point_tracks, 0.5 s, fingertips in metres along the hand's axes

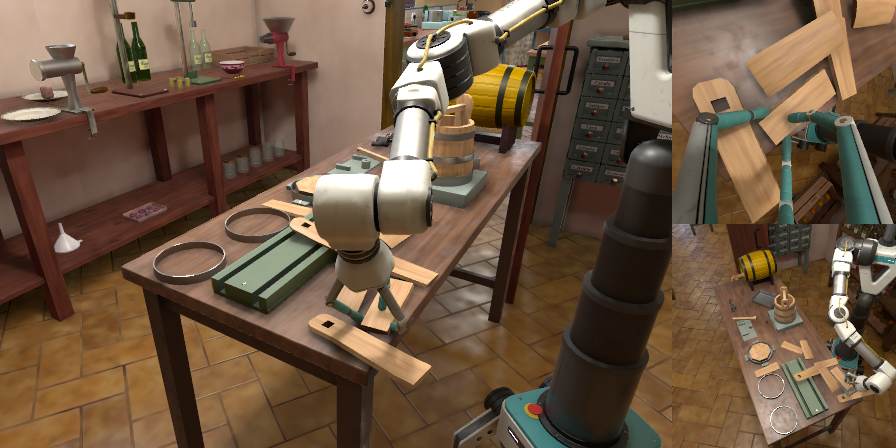R 73 153 804, 21 60 78, 97 -22 -9, 38, tips 0 -32 199, 12 6 196, -24 19 199. Base. Camera 517, 0 -89 -45
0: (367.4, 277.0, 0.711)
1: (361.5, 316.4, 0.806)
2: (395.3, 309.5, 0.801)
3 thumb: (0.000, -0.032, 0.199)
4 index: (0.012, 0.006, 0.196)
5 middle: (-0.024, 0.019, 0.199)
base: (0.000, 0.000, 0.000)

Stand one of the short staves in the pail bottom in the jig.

0: (373.4, 255.5, 0.716)
1: (368.1, 305.4, 0.798)
2: (390.3, 302.0, 0.796)
3 thumb: (0.000, -0.017, 0.196)
4 index: (0.005, 0.003, 0.194)
5 middle: (-0.011, 0.000, 0.194)
